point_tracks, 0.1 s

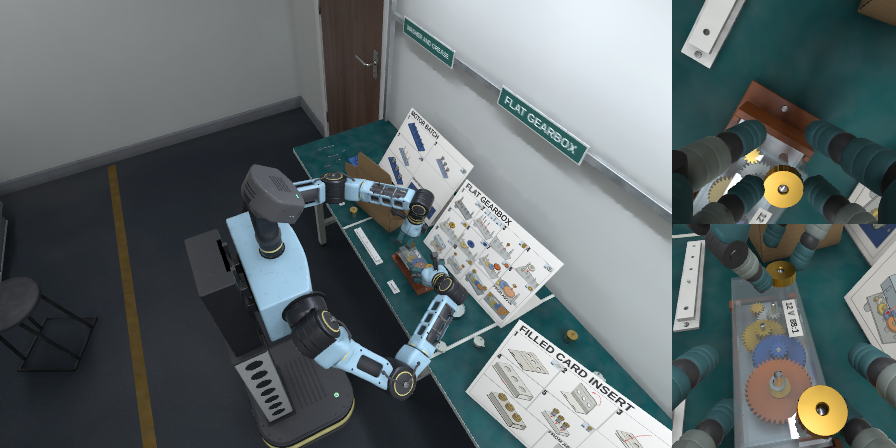R 303 149 1391, -19 -23 96, 96 -23 14, 72, tips 18 -44 131, 19 44 131, -19 33 132, -19 -35 132. L 259 60 1455, -7 58 81, 57 -64 51, 21, tips 19 19 131, 19 -18 131, -19 -19 131, -19 20 131. Base. Camera 1259, -4 -64 -76
0: (436.8, 278.2, 1.276)
1: (409.6, 269.0, 1.385)
2: (434.2, 262.7, 1.397)
3: (0.018, -0.044, 0.131)
4: (0.019, 0.044, 0.131)
5: (-0.019, 0.033, 0.132)
6: (-0.019, -0.035, 0.132)
10: (413.7, 220.1, 1.358)
11: (408.9, 235.8, 1.465)
12: (403.5, 243.2, 1.444)
13: (0.019, 0.019, 0.131)
14: (0.019, -0.018, 0.131)
15: (-0.019, -0.019, 0.131)
16: (-0.019, 0.020, 0.131)
base: (0.000, 0.000, 0.000)

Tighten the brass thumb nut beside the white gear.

0: (436.9, 278.2, 1.277)
1: (409.7, 269.0, 1.385)
2: (434.3, 262.7, 1.398)
5: (-0.019, 0.021, 0.131)
6: (-0.019, -0.022, 0.131)
10: (413.7, 220.5, 1.357)
11: (405.3, 236.8, 1.464)
12: (406.0, 246.7, 1.435)
13: (0.019, 0.020, 0.131)
14: (0.019, -0.021, 0.131)
15: (-0.019, -0.022, 0.131)
16: (-0.019, 0.021, 0.131)
